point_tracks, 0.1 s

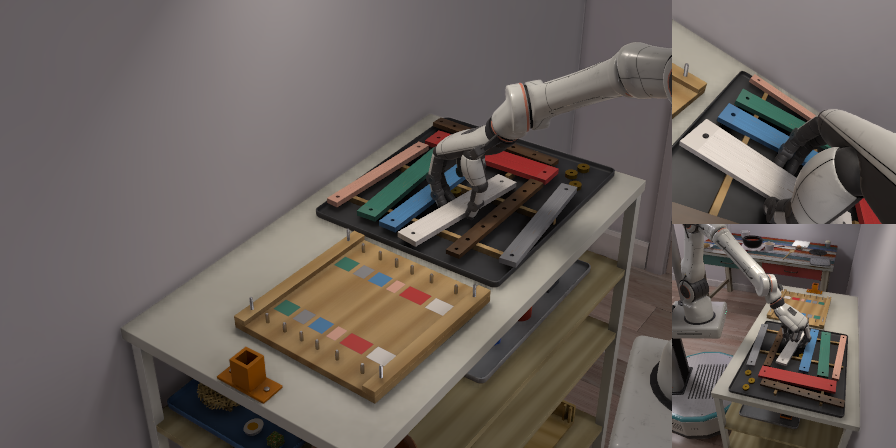R 242 -41 2019, 3 83 56, -67 -40 63, 43, tips 21 33 176, 34 97 178, 9 97 177, -14 59 82, -30 58 74. Base. Camera 1132, -4 -83 -55
0: (459.2, 150.1, 1.952)
1: (468.7, 208.8, 1.999)
2: (445.1, 196.5, 2.038)
3: (0.021, 0.033, 0.176)
4: (0.034, 0.097, 0.178)
5: (0.009, 0.097, 0.177)
6: (-0.014, 0.059, 0.082)
7: (-0.030, 0.058, 0.074)
base: (0.000, 0.000, 0.000)

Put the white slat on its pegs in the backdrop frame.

0: (459.1, 140.3, 1.936)
1: (465.9, 198.2, 1.988)
2: (447.6, 188.8, 2.019)
3: (0.022, 0.048, 0.173)
4: (0.033, 0.089, 0.176)
5: (0.009, 0.090, 0.175)
6: (-0.014, 0.059, 0.080)
7: (-0.030, 0.059, 0.072)
